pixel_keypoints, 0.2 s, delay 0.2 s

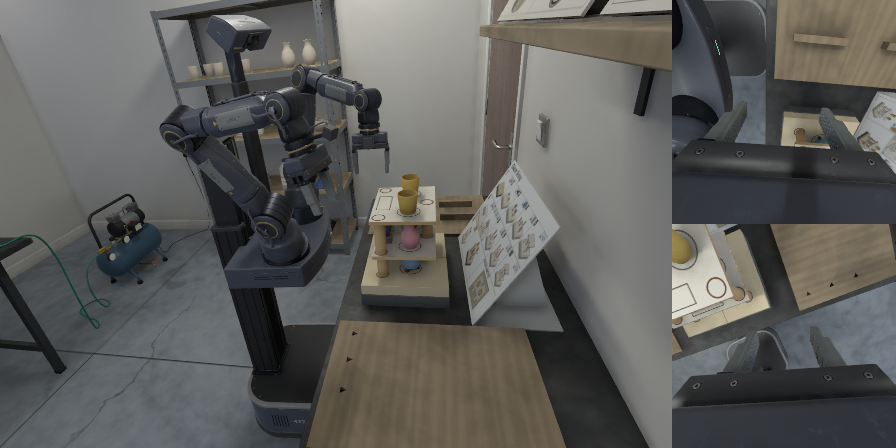R -25 -47 836, 37 88 30, -45 45 -77, 64. L 120 -181 1242, 9 93 36, 97 -1 -24, 90. Base. Camera 644, -12 -89 -45

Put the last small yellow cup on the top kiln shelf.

R446404487477467488458491487 L532364500551417500519419500 B500500500
